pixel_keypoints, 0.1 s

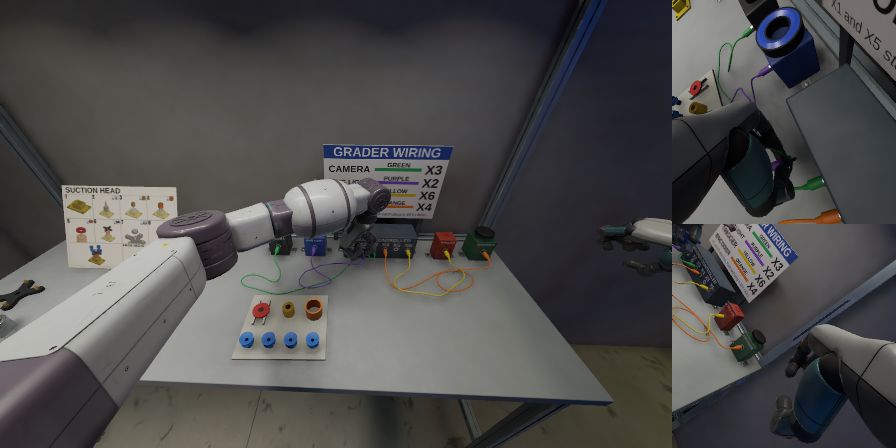R 710 81 569, 13 50 86, -45 -74 50, 17, tips 24 32 133, 25 84 135, 9 55 93. L 100 118 799, 45 75 49, 89 -41 -19, 0, tips 24 -41 133, 27 -69 135, 9 -56 79. Base. Camera 1493, 0 -82 -57

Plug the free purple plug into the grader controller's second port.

R830514500786557496768535503t500499500i500500500m500500500 L513514519528549520525551518t501488495i502512494m500500500 B500500500
